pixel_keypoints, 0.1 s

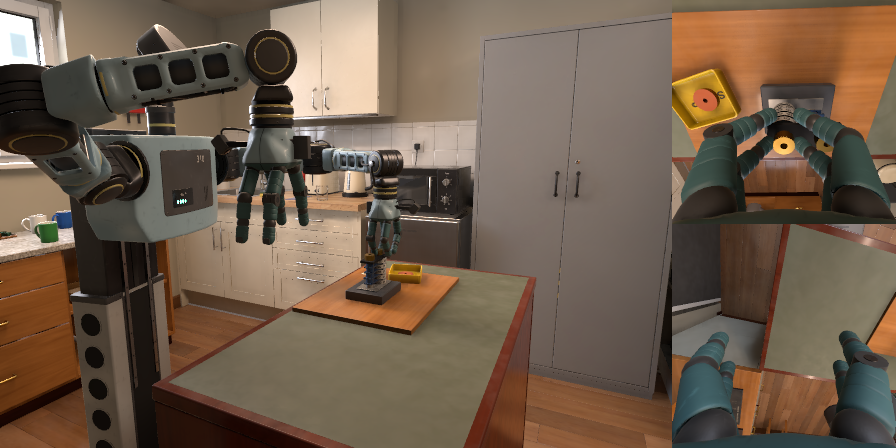R -85 1 622, 1 98 18, 27 -17 95, 112, tips 19 -66 131, 19 66 131, -19 66 131, -19 -66 131. L 125 66 1130, 1 98 18, -51 16 -85, 15, tips 19 17 130, 19 -14 129, -19 -18 131, -19 18 131. Base. Camera 1253, -1 -98 -18

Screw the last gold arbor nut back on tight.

R436371500 L546468495541538503548537485t500481490i500526485m500533482r500468482 B500500500
